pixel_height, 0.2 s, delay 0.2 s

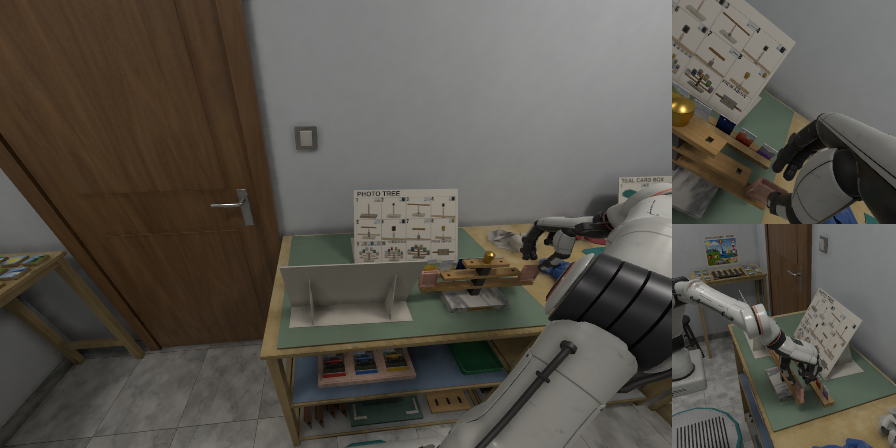R 631 471 535, -1 100 1, -2 -1 100, 27, tips 21 42 177, 34 90 178, 9 90 178, -15 60 84, -31 57 78. Base. Camera 636, 0 53 85, 100 0 0

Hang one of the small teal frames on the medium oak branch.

R535259164500500500499t500501500i500500500m500500500r500499508l501499506
